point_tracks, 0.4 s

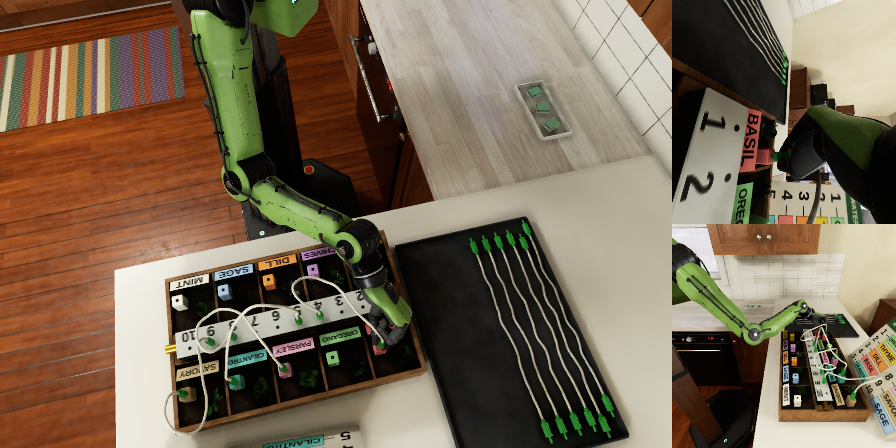R 90 234 876, -25 87 42, 91 36 -20, 0, tips 12 40 123, 15 61 125, 7 45 63, -10 43 56. Base. Camera 1934, -2 -43 -90
0: (398.5, 291.2, 0.826)
1: (375.0, 337.5, 0.878)
2: (384.3, 341.6, 0.874)
3: (0.012, 0.040, 0.123)
4: (0.015, 0.061, 0.125)
5: (0.007, 0.045, 0.063)
6: (-0.010, 0.043, 0.056)
base: (0.000, 0.000, 0.000)

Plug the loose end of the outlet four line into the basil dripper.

0: (397.0, 292.8, 0.829)
1: (373.2, 338.3, 0.882)
2: (382.5, 342.5, 0.878)
3: (0.019, 0.066, 0.111)
4: (0.021, 0.032, 0.112)
